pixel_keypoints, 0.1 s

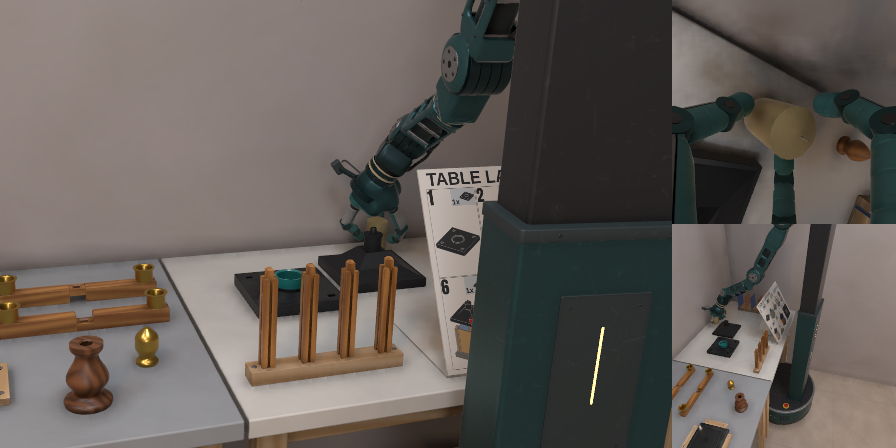R 80 8 1736, 6 60 79, 93 -31 17, 54, tips 0 -36 152, 31 18 152, -31 18 152. Base. Camera 1350, 5 -95 -31

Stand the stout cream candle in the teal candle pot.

R538446500524512500555497500t500504500i497499500m504498500 B500500500
